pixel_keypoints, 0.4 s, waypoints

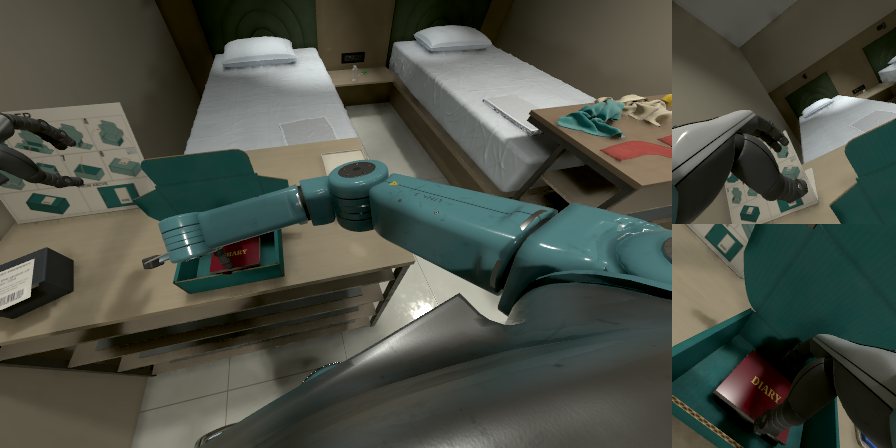R -269 57 571, 0 60 80, -21 -79 58, 87, tips 16 -4 124, 21 98 125, 4 98 125. L -453 -106 377, 2 8 100, 35 93 -8, 57, tips 15 -11 124, 21 -83 126, 4 -83 125. Base. Head -27 53. Camera 562, 0 -60 -80

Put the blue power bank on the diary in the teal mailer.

R375460379397538404399491397t500510501i500495501m500495501 L123349499238438499226373500t500500500i500500500m500500500 B500500500
